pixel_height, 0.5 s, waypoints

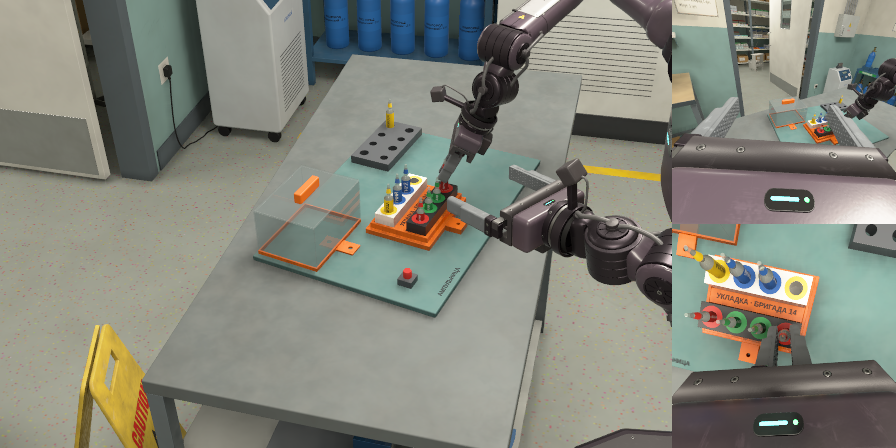R 166 994 1525, -41 91 6, 20 2 98, 14. L 171 712 1045, -63 7 78, 78 3 63, 110. Base. Camera 1087, -3 59 81, 100 5 0

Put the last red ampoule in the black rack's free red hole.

R444180073501501500498 L486189375500500500500 B500500500
